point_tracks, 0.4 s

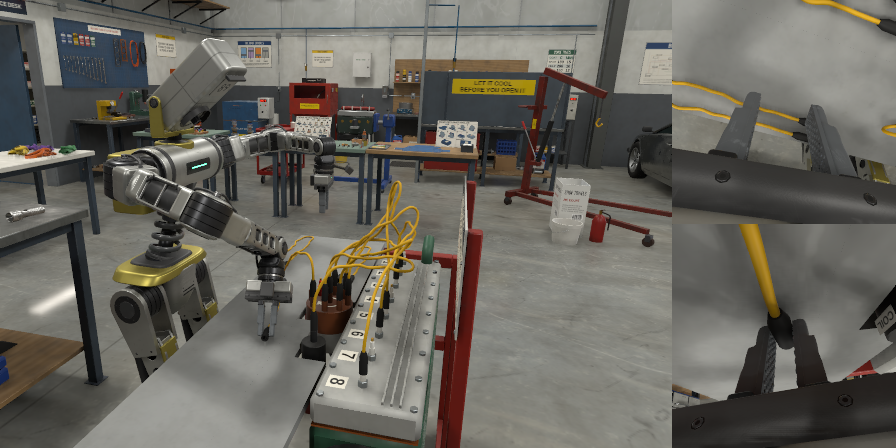R -170 261 1166, -4 95 -31, 100 3 -4, 17. L -42 -56 1639, -2 96 29, -16 28 -95, 41. Base. Camera 610, 2 -96 -28
0: (269.3, 281.6, 1.203)
1: (257.7, 329.9, 1.167)
2: (272.6, 330.5, 1.165)
10: (323.2, 172.0, 1.605)
11: (321.1, 208.9, 1.611)
12: (324.4, 204.5, 1.668)
base: (0.000, 0.000, 0.000)

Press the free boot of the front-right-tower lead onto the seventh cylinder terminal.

0: (266.9, 263.6, 1.146)
1: (257.6, 314.0, 1.131)
2: (265.9, 314.8, 1.128)
10: (323.1, 171.9, 1.605)
11: (321.0, 208.7, 1.611)
12: (324.4, 204.4, 1.668)
